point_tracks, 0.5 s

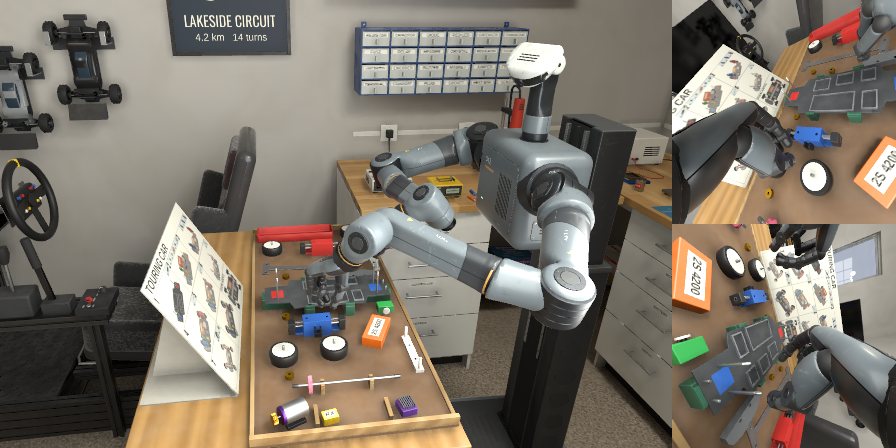R 74 81 1289, -31 57 76, -89 11 -45, 30, tips 17 14 123, 26 78 124, 6 43 75, -13 40 67. L -15 166 1087, -1 91 41, 80 25 -55, 8, tips 17 -35 123, 25 -59 124, 6 -59 124, -13 -40 67. Base. Camera 737, 1 -91 -41
0: (381.5, 228.4, 1.197)
1: (372.0, 252.9, 1.300)
2: (355.4, 255.7, 1.277)
3: (0.017, 0.014, 0.123)
4: (0.026, 0.078, 0.124)
5: (0.006, 0.043, 0.075)
6: (-0.013, 0.040, 0.067)
10: (328.1, 250.5, 1.038)
11: (333.1, 301.6, 1.080)
12: (322.9, 297.3, 1.095)
13: (0.017, -0.035, 0.123)
14: (0.025, -0.059, 0.124)
15: (0.006, -0.059, 0.124)
16: (-0.013, -0.040, 0.067)
base: (0.000, 0.000, 0.000)

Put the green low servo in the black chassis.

0: (393.8, 267.6, 1.143)
1: (390.8, 282.2, 1.256)
2: (371.6, 281.6, 1.248)
10: (328.2, 250.6, 1.038)
11: (333.2, 301.8, 1.079)
12: (323.0, 297.4, 1.095)
13: (0.017, -0.034, 0.124)
14: (0.024, -0.060, 0.124)
15: (0.006, -0.059, 0.125)
16: (-0.014, -0.040, 0.067)
